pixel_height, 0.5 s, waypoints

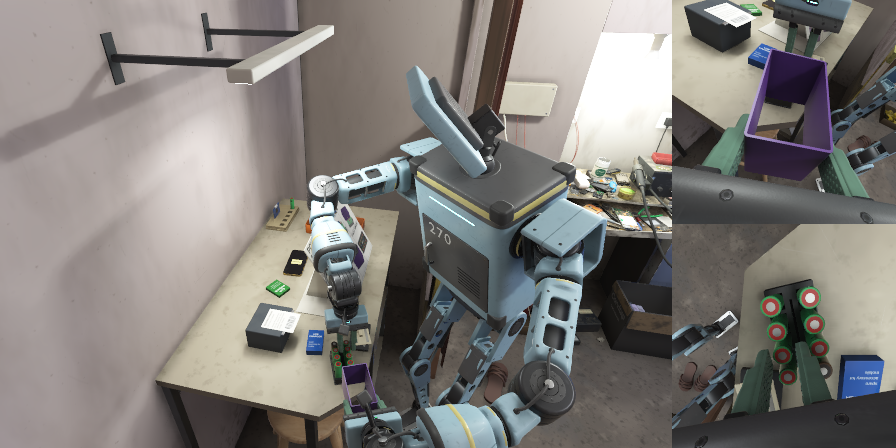R 25 896 743, 3 99 -11, -99 2 -16, 24. L 53 831 526, -17 50 85, 98 1 18, 59. Base. Camera 973, 0 55 84, 100 1 0

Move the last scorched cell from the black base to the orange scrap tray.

R334337109511500503500 L361402143500501500491 B500500500
